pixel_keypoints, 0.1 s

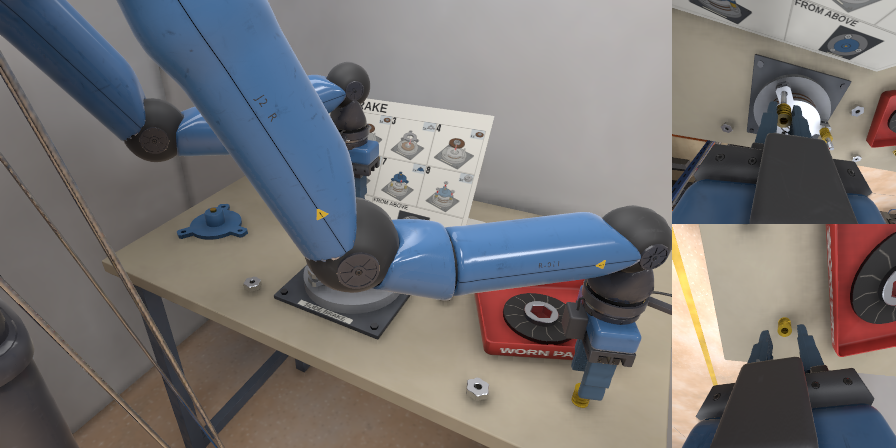R 343 207 659, 5 85 52, 22 -52 83, 38. L 31 -42 928, 5 85 52, 88 20 -42, 21. Base. Camera 586, -4 -85 -52

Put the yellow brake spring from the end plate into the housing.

R770624500 L513383503520472508511469498 B500500500
